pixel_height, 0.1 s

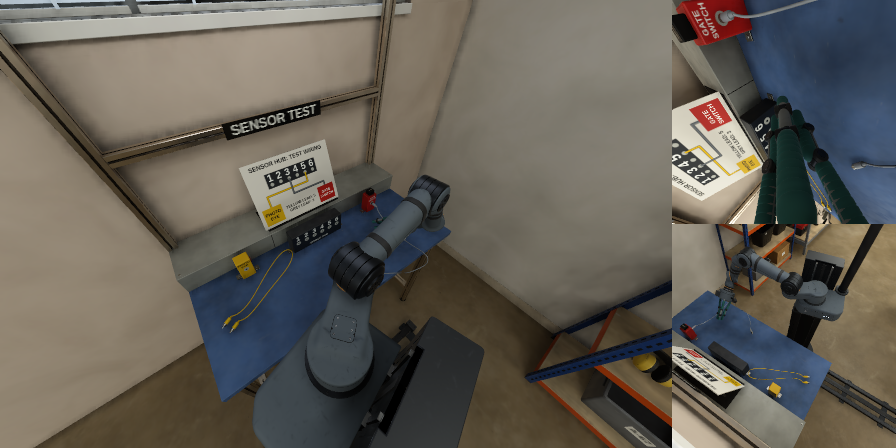R 196 779 730, -52 66 54, 71 69 -15, 20. Base. Camera 889, 0 73 68, 100 0 0

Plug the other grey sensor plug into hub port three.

R375233105490478505500 B500500500
